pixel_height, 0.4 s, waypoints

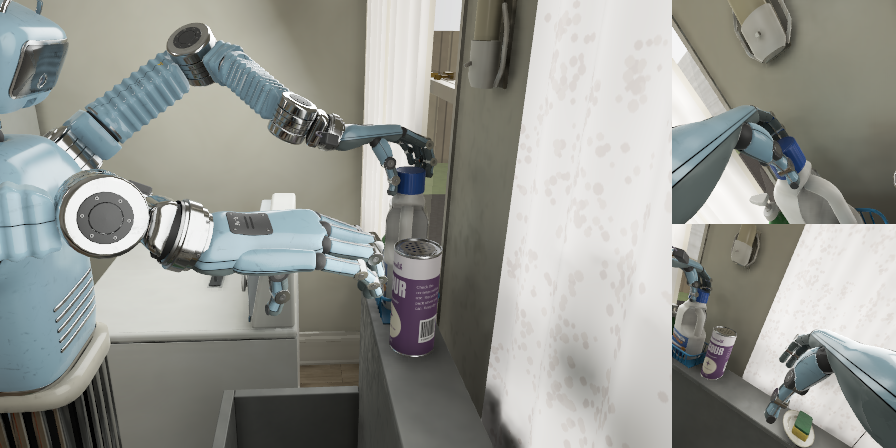R -18 273 525, 16 93 32, 94 -24 24, 86, tips 17 38 127, 25 141 127, 6 141 128, -11 141 122, -28 144 106. L 136 263 949, 37 93 -4, -84 31 -44, 61, tips 16 -51 128, 25 -128 127, 6 -129 127, -11 -128 123, -27 -132 106. Camera 518, 0 35 94, 100 -1 0

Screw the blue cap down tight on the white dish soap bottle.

R316288244500500500501t500500500i500500500m500500500r500500500 L407182247500500500480t500483500i499513501m500507500r500505500l500505500
